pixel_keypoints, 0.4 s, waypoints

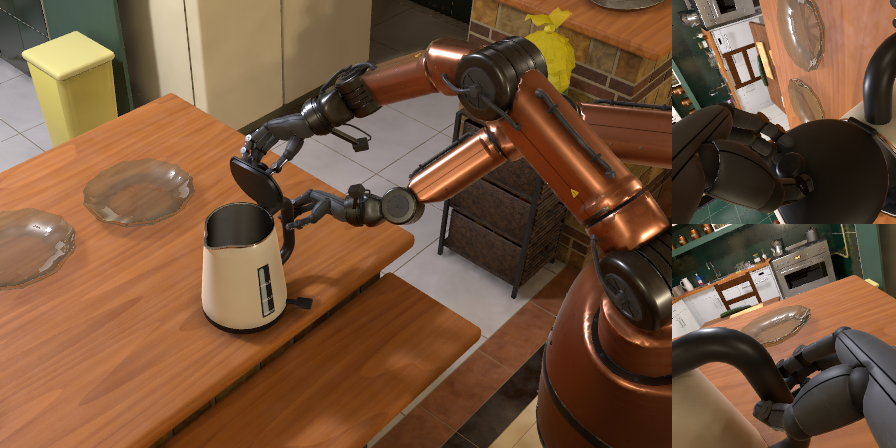R -89 -6 1566, -85 51 -10, -43 -59 69, 17, tips 13 24 104, 17 52 106, 3 55 105, -10 54 102. L -122 -92 1430, -53 85 -8, 69 37 -63, 23, tips 12 -26 104, 18 -69 106, 3 -54 106, -10 -69 102. Camera 1131, 2 -76 -65

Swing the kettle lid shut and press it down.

R506445500454499503450489497t501519493i499485495m500496498r500498500 L442338468422444491409430489t500496499i500500500m500502500r500500500
